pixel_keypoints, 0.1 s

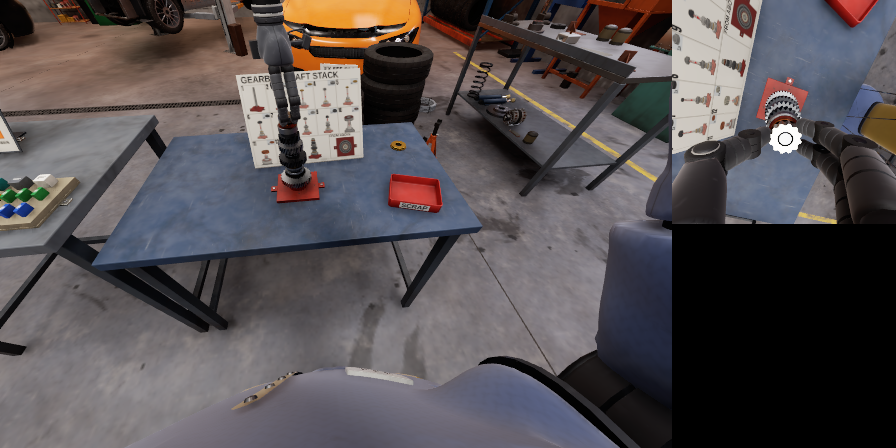R -131 -290 586, 1 66 75, 38 69 -62, 30, tips 0 -27 176, 15 24 177, -15 26 178. Base. Camera 525, 0 -63 -77

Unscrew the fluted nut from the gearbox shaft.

R436251496443332485452337511t500522492i500485495m500481494 B500500500
